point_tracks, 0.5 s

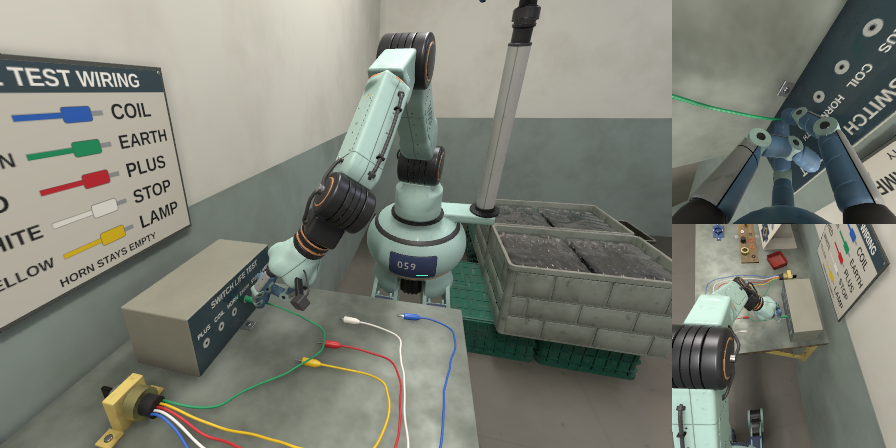R -134 140 603, -58 68 44, -77 -64 -3, 12, tips 0 28 102, 8 0 146, -5 0 146. Base. Camera 1204, -2 -93 -38
0: (297.3, 257.2, 0.550)
1: (269.9, 303.6, 0.603)
2: (256.6, 292.8, 0.602)
3: (0.000, 0.028, 0.102)
4: (0.008, 0.000, 0.146)
5: (-0.005, 0.000, 0.146)
base: (0.000, 0.000, 0.000)

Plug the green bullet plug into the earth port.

0: (300.4, 259.2, 0.550)
1: (272.4, 305.1, 0.604)
2: (259.4, 294.4, 0.603)
4: (-0.008, 0.003, 0.137)
5: (-0.001, 0.002, 0.141)
